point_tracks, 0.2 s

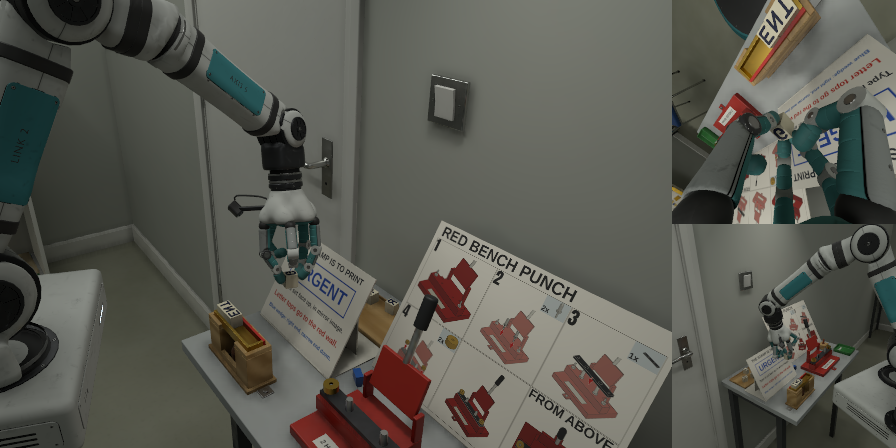R -78 85 979, 7 99 16, 90 -13 42, 20, tips 0 -23 152, 25 -8 108, 8 13 148, -9 13 148, -26 -9 108. Base. Camera 687, 2 -90 -44
0: (286.5, 204.2, 0.961)
1: (281.6, 272.0, 0.971)
2: (302.0, 268.4, 0.988)
3: (0.000, -0.023, 0.152)
4: (0.025, -0.008, 0.108)
5: (0.008, 0.013, 0.148)
6: (-0.009, 0.013, 0.148)
7: (-0.026, -0.009, 0.108)
base: (0.000, 0.000, 0.000)

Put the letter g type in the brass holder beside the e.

0: (261.9, 221.0, 0.953)
1: (260.3, 288.5, 0.966)
2: (272.9, 286.0, 0.979)
3: (0.000, -0.012, 0.148)
4: (0.026, -0.008, 0.108)
5: (0.004, 0.006, 0.145)
6: (-0.006, 0.006, 0.145)
7: (-0.026, -0.009, 0.109)
